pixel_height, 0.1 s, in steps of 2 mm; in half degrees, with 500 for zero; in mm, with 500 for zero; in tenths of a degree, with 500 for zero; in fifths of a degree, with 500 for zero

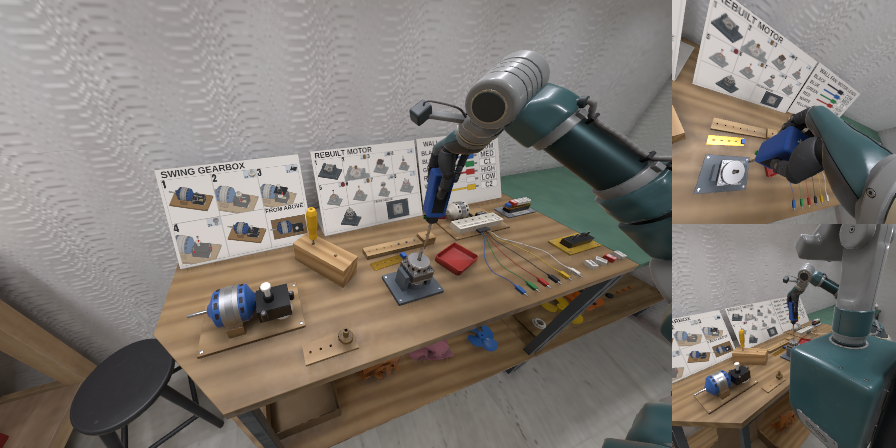R 225 230 450, 3 100 -1, 8 0 100, 36, tips 15 22 124, 22 72 126, 4 73 126, -13 65 121, -27 67 109. Base. Head -9 36. Camera 1361, 0 59 81, 100 0 0

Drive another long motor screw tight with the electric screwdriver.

R437187566500500500485t501537486i499474492m500485495r502496499l500500500 B500500500
